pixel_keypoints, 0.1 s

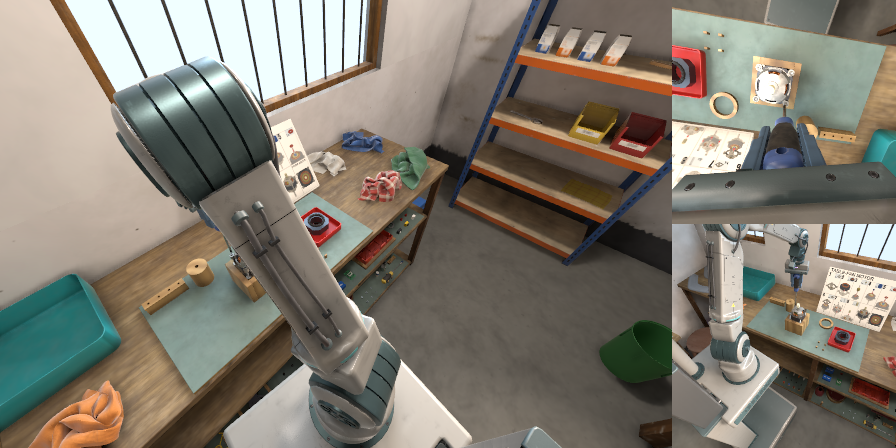R -294 -16 675, 2 68 73, -48 65 -59, 31. Base. Camera 781, 0 -68 -73

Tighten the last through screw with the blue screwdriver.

R362430500384479499377497503 B500500500
